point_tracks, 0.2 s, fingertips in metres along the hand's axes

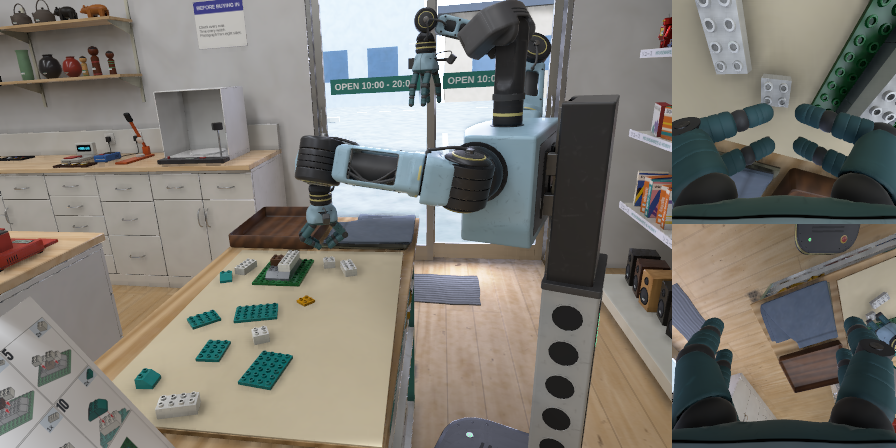R 270 -373 1379, 6 95 31, -53 29 -80, 112, tips 19 -66 131, 19 66 131, -19 66 131, -19 -66 131. L -33 71 1273, 6 95 31, -98 11 -15, 16, tips 19 16 109, 19 -16 109, -19 -16 109, -19 16 109. Base. Camera 518, -6 -95 -31
0: (424.7, 57.0, 1.342)
1: (432.5, 97.7, 1.432)
2: (416.2, 101.0, 1.327)
3 thumb: (0.019, -0.066, 0.131)
4 index: (0.019, 0.066, 0.131)
5 middle: (-0.019, 0.066, 0.131)
6 ring: (-0.019, -0.066, 0.131)
10: (320.3, 207.0, 1.236)
11: (316.6, 249.1, 1.270)
12: (329.5, 247.6, 1.276)
13 thumb: (0.019, 0.016, 0.109)
14 index: (0.019, -0.016, 0.109)
15 middle: (-0.019, -0.016, 0.109)
16 ring: (-0.019, 0.016, 0.109)
base: (0.000, 0.000, 0.000)

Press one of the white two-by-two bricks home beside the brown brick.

0: (424.7, 57.0, 1.342)
1: (432.5, 97.7, 1.431)
2: (416.2, 101.0, 1.326)
10: (324.3, 209.1, 1.241)
11: (320.7, 250.9, 1.277)
12: (333.6, 249.7, 1.280)
15 middle: (-0.019, -0.017, 0.110)
16 ring: (-0.019, 0.017, 0.110)
